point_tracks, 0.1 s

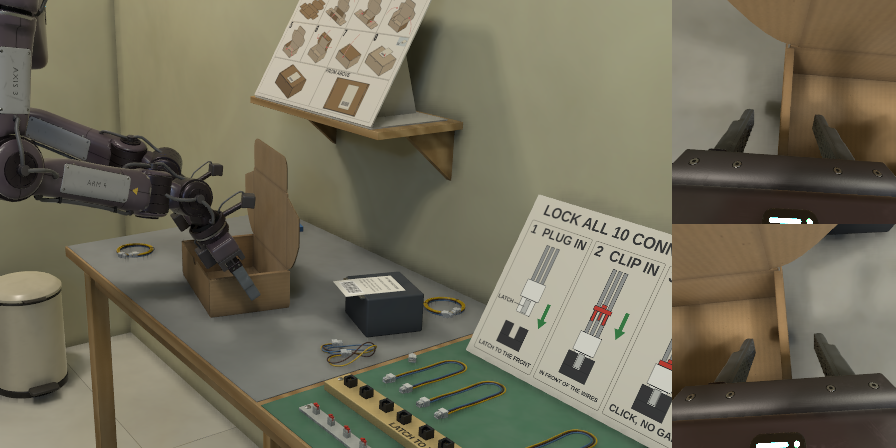R -167 114 1595, 45 78 44, 37 29 -88, 70. L -252 49 1799, 44 78 44, 37 29 -88, 70. Base. Camera 1452, 3 -95 -30
0: (213.3, 234.4, 1.543)
1: (239.5, 275.6, 1.635)
2: (252.5, 292.5, 1.556)
10: (186.6, 201.1, 1.745)
11: (221.4, 252.8, 1.759)
12: (211.0, 239.4, 1.838)
base: (0.000, 0.000, 0.000)

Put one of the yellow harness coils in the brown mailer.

0: (214.4, 234.8, 1.543)
1: (240.3, 276.1, 1.635)
2: (253.3, 292.9, 1.557)
10: (187.5, 201.6, 1.746)
11: (222.2, 253.2, 1.760)
12: (211.8, 239.8, 1.839)
